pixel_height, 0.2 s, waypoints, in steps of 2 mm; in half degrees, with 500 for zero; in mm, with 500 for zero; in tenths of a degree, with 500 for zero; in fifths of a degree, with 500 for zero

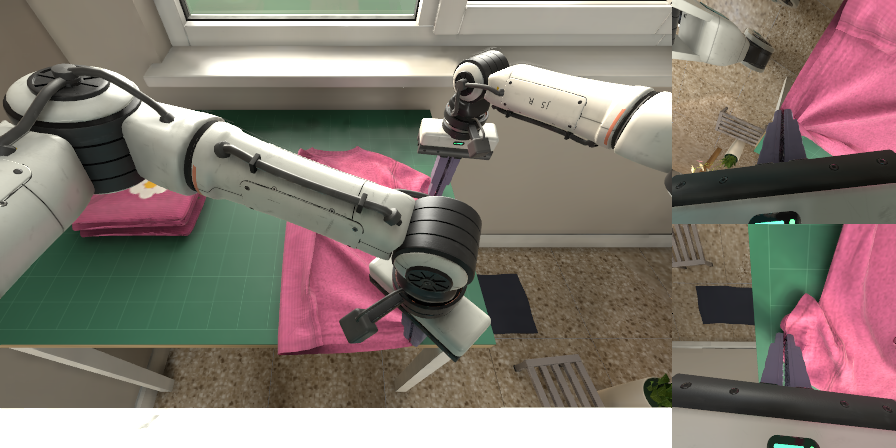R 217 517 451, 0 100 0, -99 0 14, 4. L 117 472 131, 14 99 0, -64 9 76, 3. Base. Head 0 55. Camera 1292, 0 82 57, 100 0 0

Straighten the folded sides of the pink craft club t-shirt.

R433187391500500500501 L414333410500500500497 B500500500
